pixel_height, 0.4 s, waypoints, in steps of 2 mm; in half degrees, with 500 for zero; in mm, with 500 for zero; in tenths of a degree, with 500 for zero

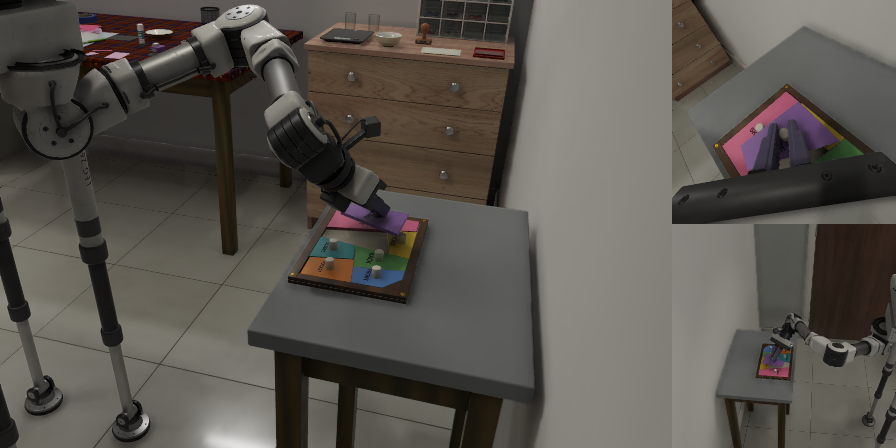R 83 435 868, 57 68 46, 66 -4 -75, 12. Base. Camera 1262, 2 48 88, 100 -3 0

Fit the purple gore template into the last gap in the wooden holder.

R362214407500468499488 B500500500
